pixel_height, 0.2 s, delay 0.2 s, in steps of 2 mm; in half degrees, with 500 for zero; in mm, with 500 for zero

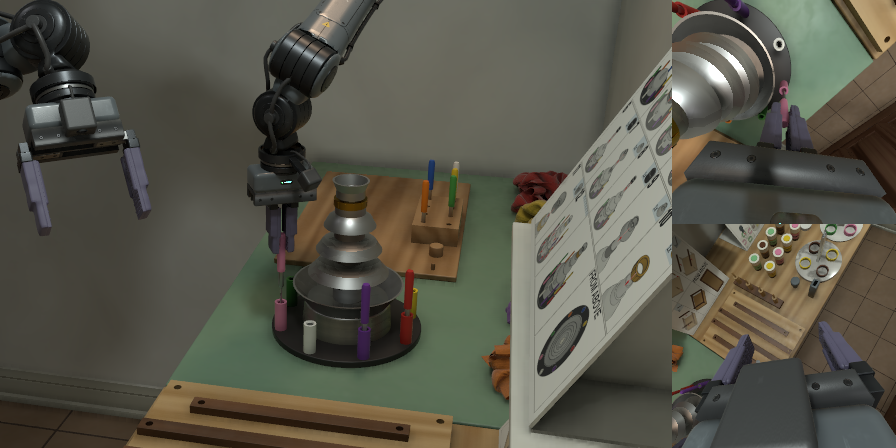R -248 364 870, 31 77 -56, -88 0 -48, 94. L -70 559 1235, -1 100 0, -95 -1 -33, 12. Camera 1561, 1 39 92, 100 -2 0

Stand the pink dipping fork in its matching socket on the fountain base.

R093212598 L280247497500500500488
